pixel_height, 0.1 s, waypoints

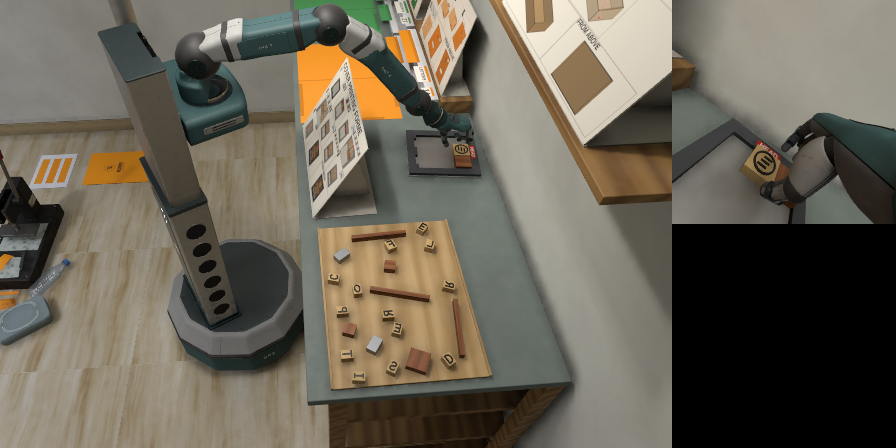R 392 1101 1243, 20 98 10, 98 -20 -3, 34, tips 16 13 124, 15 81 125, 6 44 74. Base. Camera 1172, 0 77 63, 100 0 0

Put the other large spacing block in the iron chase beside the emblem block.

R451143084496501522501t500499500i500499500m500500499 B500500500
